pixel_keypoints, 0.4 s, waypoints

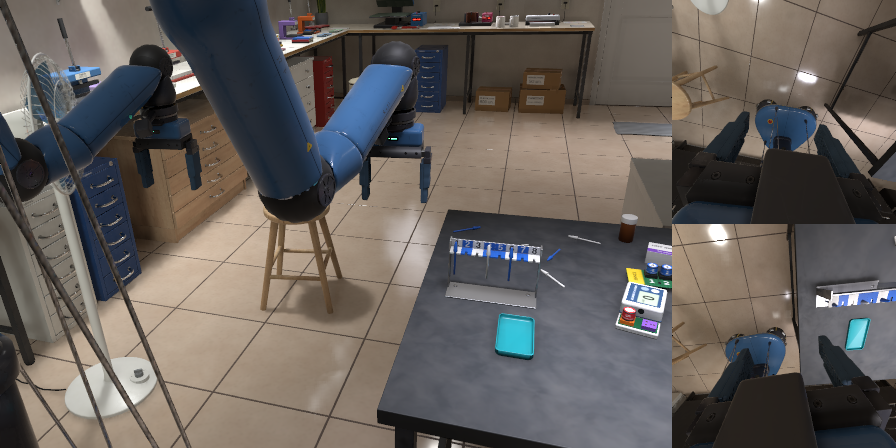R 106 -56 993, 4 91 42, 97 6 -22, 94. L -326 -85 1097, 4 91 42, 97 6 -22, 94. Base. Camera 581, -4 -91 -42

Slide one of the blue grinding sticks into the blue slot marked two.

R558355501 L326346501 B560515500
